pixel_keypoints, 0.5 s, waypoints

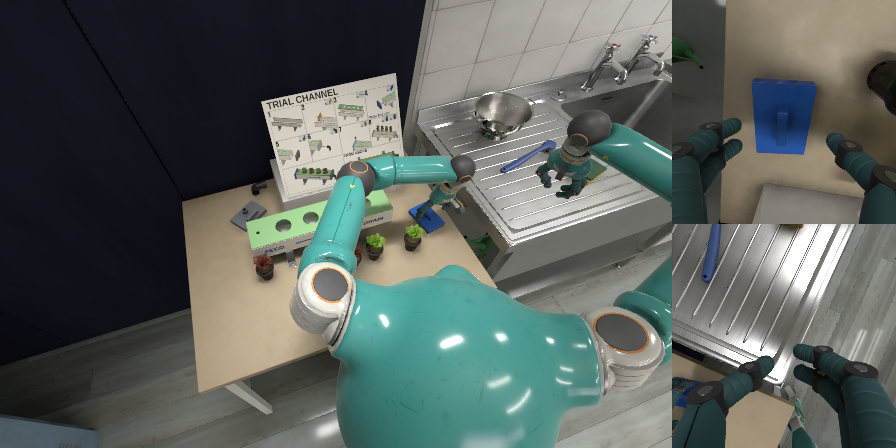R 576 -97 879, 28 41 87, 72 51 -47, 18, tips 0 -18 145, 12 17 146, -12 17 146. L 312 -45 1100, -9 43 90, -86 42 -29, 84, tips 0 51 146, 12 -50 147, -12 -50 147. Base. Camera 933, -2 -59 -81

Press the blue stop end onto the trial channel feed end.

R732405500711440498722447502t500500500i500499500m500500500 L606452509580491508606470509t500500500i500500500m500500500 B500500500
